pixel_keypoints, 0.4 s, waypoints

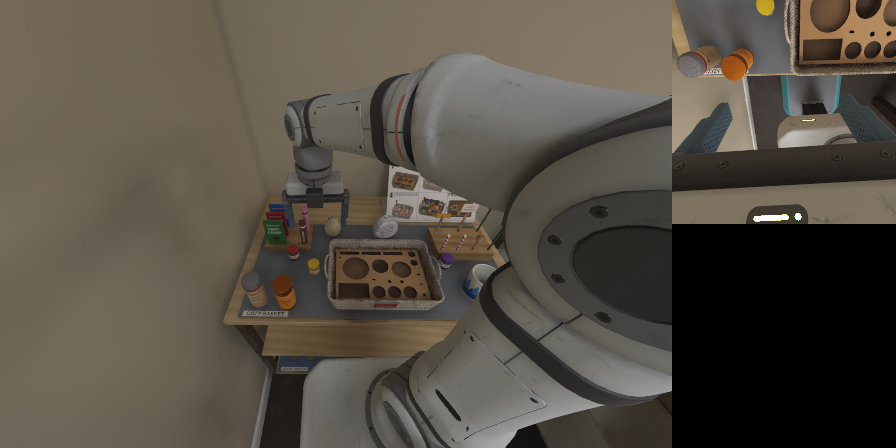R -43 -6 525, 0 71 70, 100 -3 3, 110. Base. Camera 748, 0 -71 -70

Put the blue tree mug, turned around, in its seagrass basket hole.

R539459589508521564557510586 B500500500
